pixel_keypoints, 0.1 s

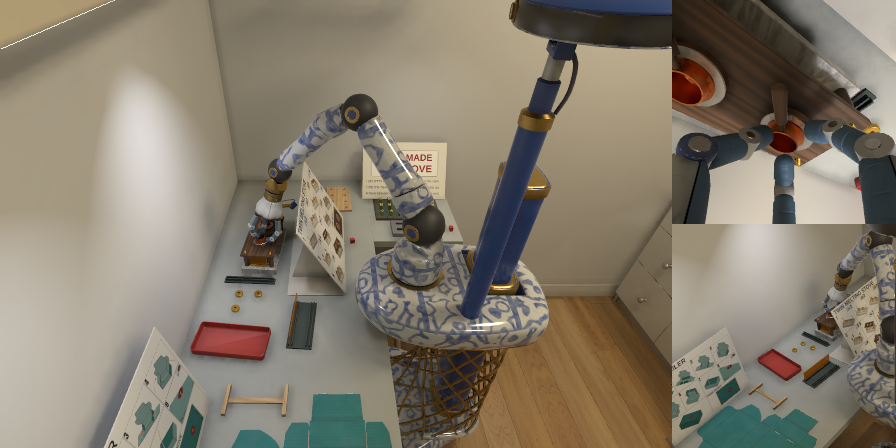R -251 36 1356, -31 80 51, 7 55 -83, 27, tips 0 -19 145, 23 15 147, -16 9 144. Base. Camera 993, 1 -78 -62

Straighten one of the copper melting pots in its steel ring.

R432471499426510496424518506t500500500i492494497m500500500 B500500500
